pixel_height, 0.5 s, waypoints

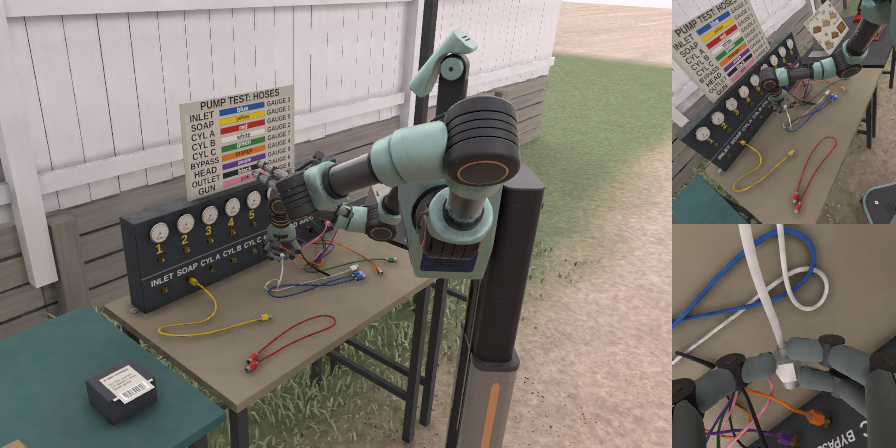R -148 878 1636, -1 97 23, -100 -2 6, 10, tips 0 -14 130, 12 9 131, -12 17 130. L -52 428 1094, -2 34 94, 91 40 -12, 126, tips 0 102 126, 12 -103 129, -12 -103 129. Base. Camera 981, 1 42 91, 100 -3 0

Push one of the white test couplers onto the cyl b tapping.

R259267069503430499490t500512492i500490494m500491496 L303191553500500500500t500500500i500500500m500500500 B500500500
